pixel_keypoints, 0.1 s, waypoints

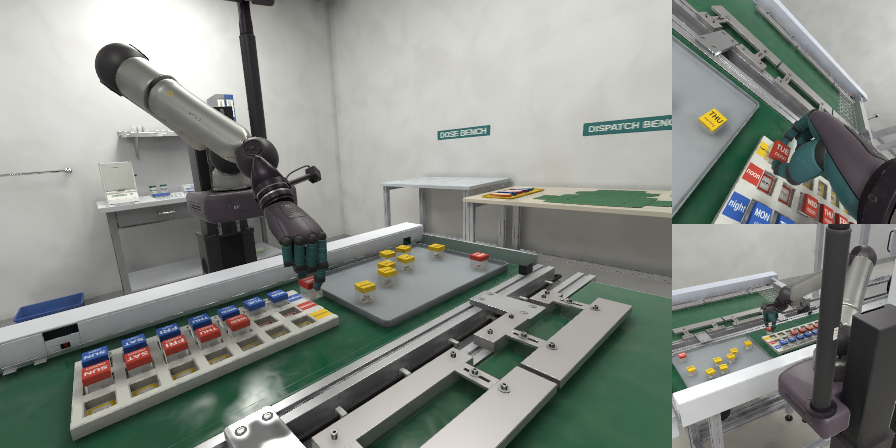R -44 94 571, 8 98 20, 62 11 -77, 14, tips 15 27 124, 15 67 125, 7 45 63, -10 43 56, -22 41 51. Base. Camera 286, -8 -98 -21

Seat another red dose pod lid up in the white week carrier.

R440480486445583479451587498t501514496i502485496m500500500r500500500l500500500 B499500500
